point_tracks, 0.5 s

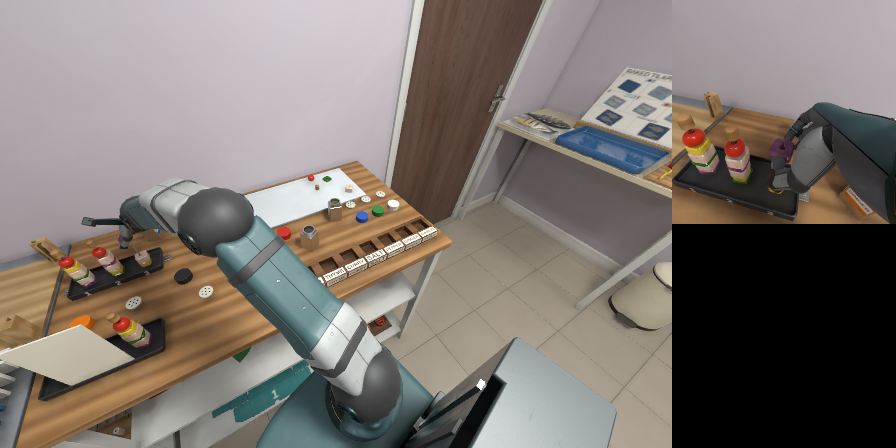R -610 44 732, -54 72 43, -36 -66 66, 17, tips 18 24 106, 17 67 108, 6 44 67. Base. Head -42 44. Camera 1521, 0 -72 -69
0: (133.2, 207.1, 0.680)
1: (123.9, 242.6, 0.720)
2: (126.3, 233.7, 0.744)
3: (0.018, 0.024, 0.106)
4: (0.017, 0.067, 0.108)
5: (0.006, 0.044, 0.067)
base: (0.000, 0.000, 0.000)
head: (-0.731, 0.767)

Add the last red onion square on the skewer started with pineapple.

0: (142.8, 224.3, 0.726)
1: (138.1, 257.6, 0.770)
2: (139.0, 249.6, 0.792)
3: (0.017, 0.025, 0.106)
4: (0.017, 0.065, 0.107)
